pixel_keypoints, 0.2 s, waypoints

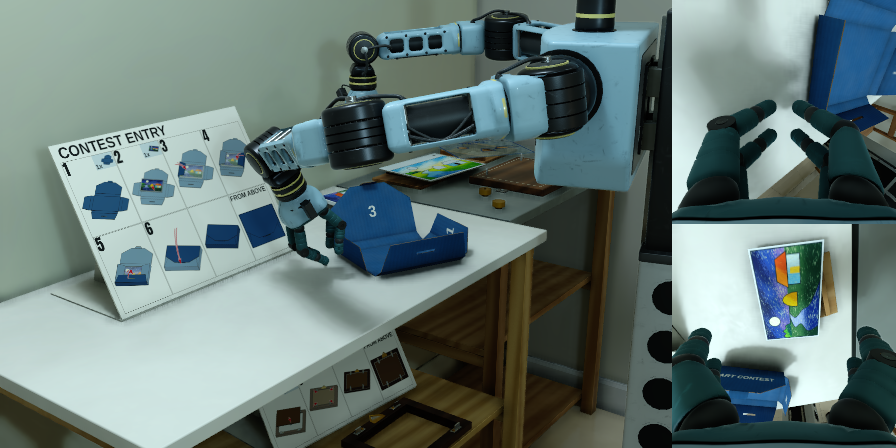R 61 -164 1981, 2 95 30, 81 -19 55, 112, tips 18 -80 123, 19 80 123, -19 79 123, -19 -80 122. L -18 47 1638, 43 77 47, 78 -58 23, 15, tips 19 16 131, 19 -16 131, -19 -16 131, -19 16 131. Base. Camera 1394, -1 -95 -31

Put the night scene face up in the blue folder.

R519318521498403519541389523t500500500i500500500m500500500r500500501 L460460500498528500480547500t500500500i500500500m500499500r500500500 B500500500
